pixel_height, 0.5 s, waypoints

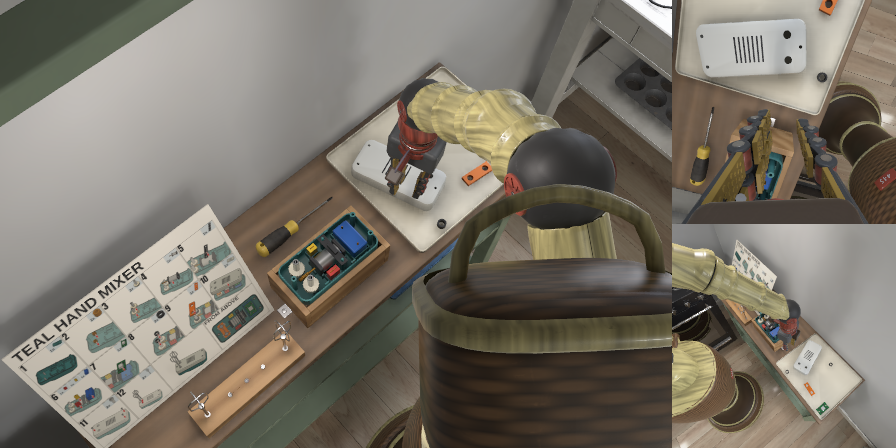R 129 1254 648, -1 100 1, 88 2 -48, 29. Base. Camera 1439, -1 91 41, 100 1 0

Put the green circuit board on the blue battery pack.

R466151170501436498500 B500500500
